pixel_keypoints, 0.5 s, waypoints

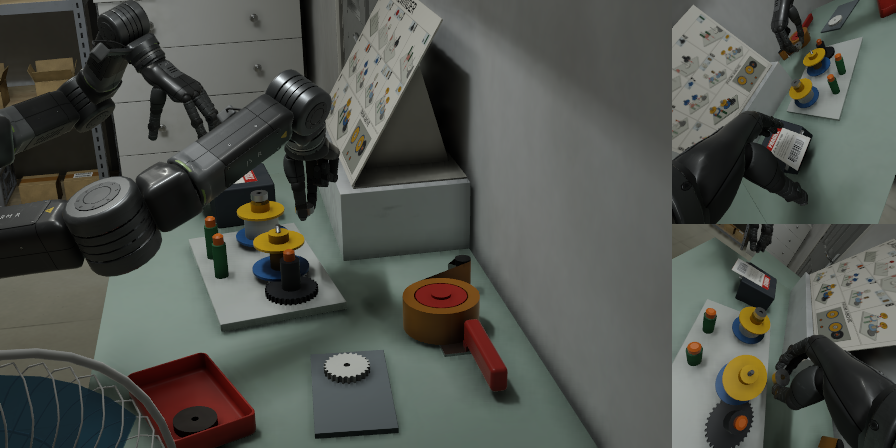R -49 -27 1445, 4 92 40, 9 -40 91, 20, tips 15 29 124, 24 64 125, 6 65 125, -10 42 56, -22 42 51. L -281 -156 1696, 4 92 40, -91 -13 39, 96, tips 15 12 123, 21 -106 124, 4 -106 125, -12 -107 122, -28 -105 102. Base. Camera 1537, -4 -92 -40

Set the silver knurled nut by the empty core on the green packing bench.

R515422523516534528522525517t502515495i499493498m500492497r500500501l500500500 L337272500318365500372374500t500499500i500501501m500500500r500500500l500500500 B500500500
